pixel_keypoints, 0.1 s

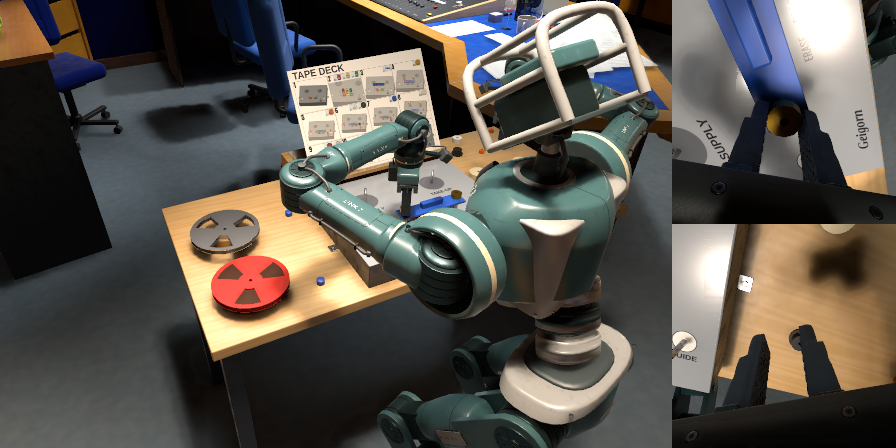R 458 -222 1417, 2 81 58, 57 -49 66, 26. L 168 -42 1251, 2 81 59, -13 58 -80, 26. Base. Camera 838, -2 -81 -59

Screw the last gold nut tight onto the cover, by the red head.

R673315500 L571407500567476509570470491 B500500500
